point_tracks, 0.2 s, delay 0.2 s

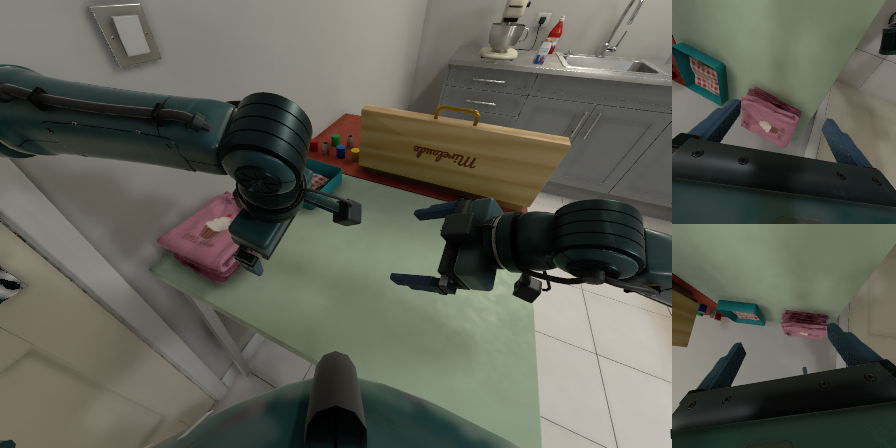R 121 33 413, -59 9 81, -42 82 -40, 110. L -90 16 398, -18 37 91, -42 81 -41, 110. Base. Head 0 43. Camera 1314, 0 -73 -68
0: (492.3, 241.7, 0.317)
1: (423.0, 211.4, 0.439)
2: (398.0, 281.1, 0.388)
10: (272.8, 196.8, 0.289)
11: (252.8, 270.7, 0.371)
12: (296.4, 200.5, 0.425)
base: (0.000, 0.000, 0.000)
head: (-0.001, 0.752)

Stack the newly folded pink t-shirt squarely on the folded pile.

done
